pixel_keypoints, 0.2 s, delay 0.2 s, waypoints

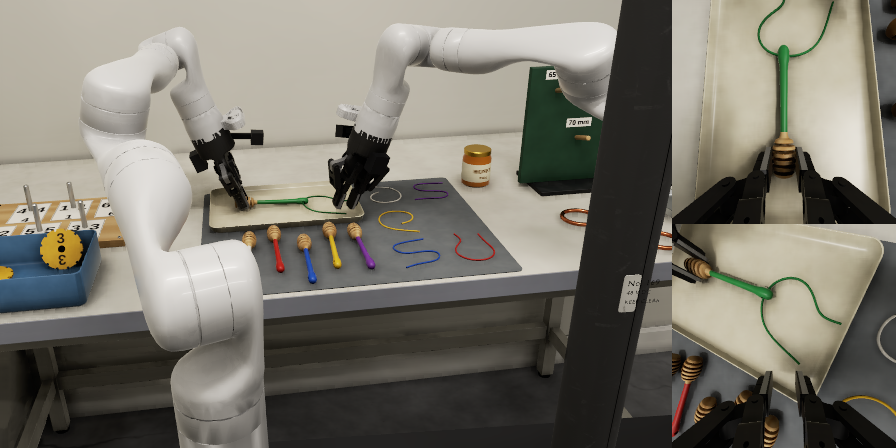R 22 -53 1283, -33 82 47, 82 -1 57, 25. L -194 -57 1341, 35 82 44, 15 42 -90, 24. Camera 1348, -1 -91 -42

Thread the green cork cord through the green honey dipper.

R532375500 L377379500404464494404447506
